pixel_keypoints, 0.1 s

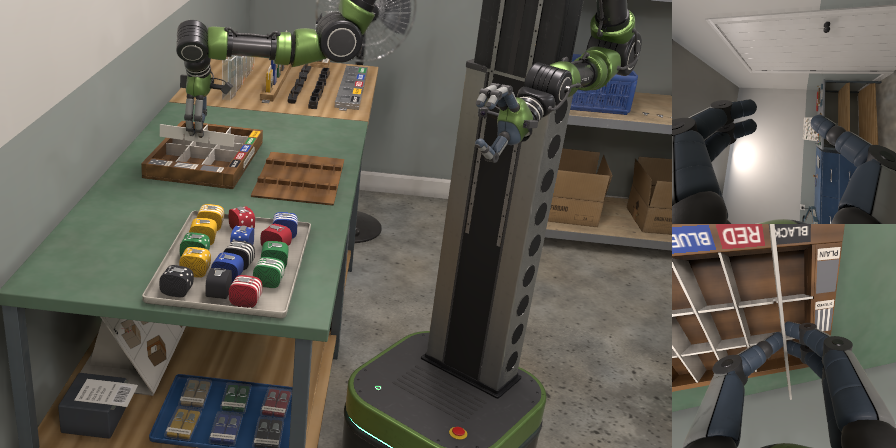R -345 -234 2095, -9 95 31, -13 29 -95, 0, tips 0 -7 144, 12 7 147, -12 7 146. L 267 -184 1544, -67 13 -73, -10 96 26, 55, tips 0 37 135, 12 -35 135, -12 -36 136. Base. Camera 845, 7 -89 -44

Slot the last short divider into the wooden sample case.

R363286503362356503360359503t500518490i500482491m500484491 L676341504641373503645317505t500500500i500500500m500500500 B498498500
